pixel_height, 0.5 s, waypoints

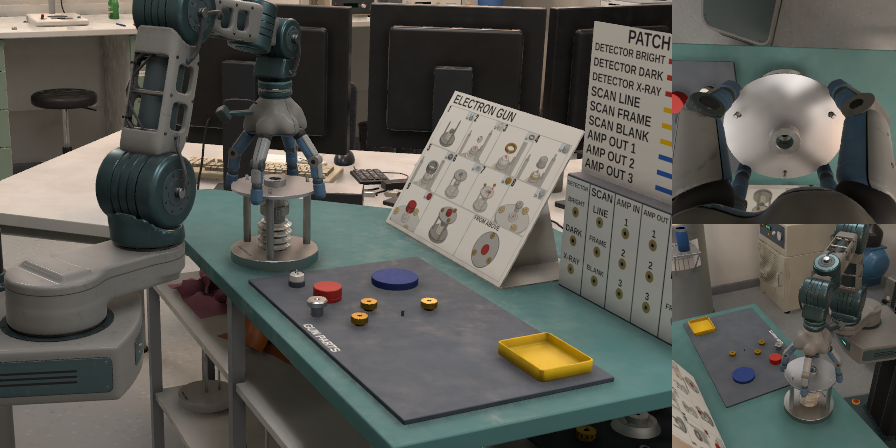R -101 484 1842, 0 100 0, 33 0 94, 150, tips 0 -84 158, 85 0 159, 0 86 159, -85 0 159. Base. Camera 625, 0 29 96, 100 -2 0

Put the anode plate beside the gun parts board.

R295165181500500500485t500534503i446500500m500446501r552500501 B500500500
